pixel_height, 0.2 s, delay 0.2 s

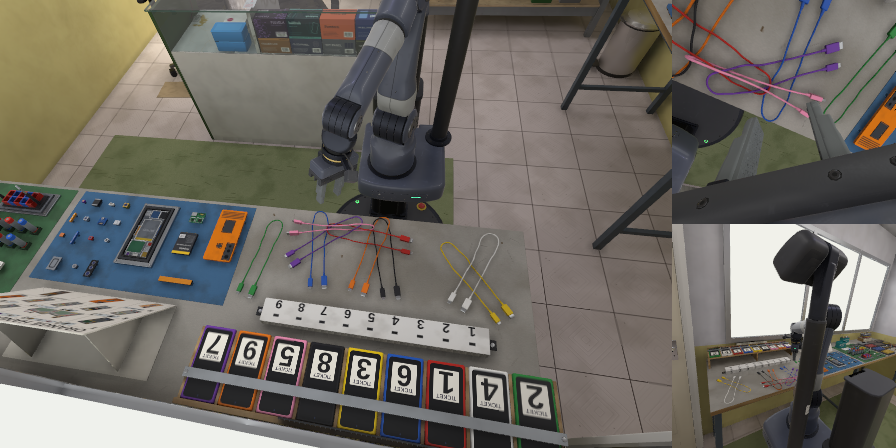R -76 721 552, -22 97 -13, -75 -25 -61, 44. Base. Camera 908, -7 84 54, 100 8 0

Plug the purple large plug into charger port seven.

R322202176507447523485 B500500500
